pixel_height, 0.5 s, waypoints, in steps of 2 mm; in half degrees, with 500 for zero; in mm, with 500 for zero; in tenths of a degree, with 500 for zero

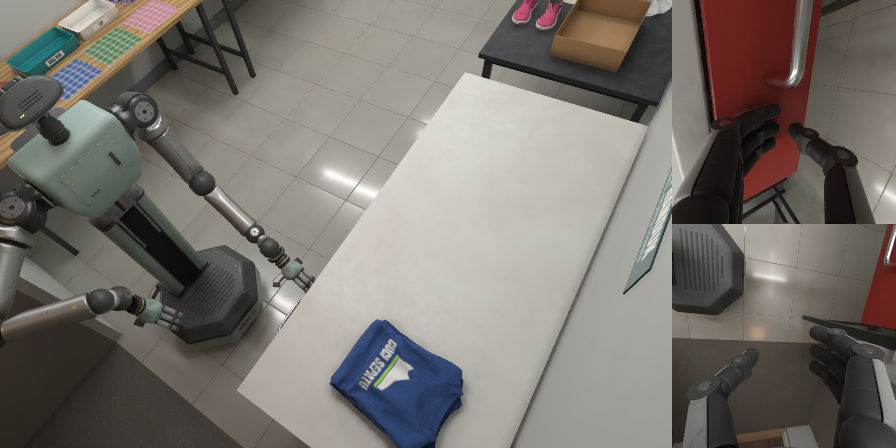R -785 1391 529, 25 97 4, 90 -21 -38, 58, tips 0 -39 145, 23 37 147, 0 37 146, -23 37 146. L -316 1560 681, 61 56 -55, -47 82 31, 9, tips 0 14 145, 23 -13 147, 0 -13 146, -23 -16 148. Base. Camera 2266, -12 84 53, 99 14 0

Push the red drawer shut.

R169318438500500500534t500483500i500517500m500517500r500517500 L303285355500500500541t500522500i500478500m500478500r500471498 B500500500
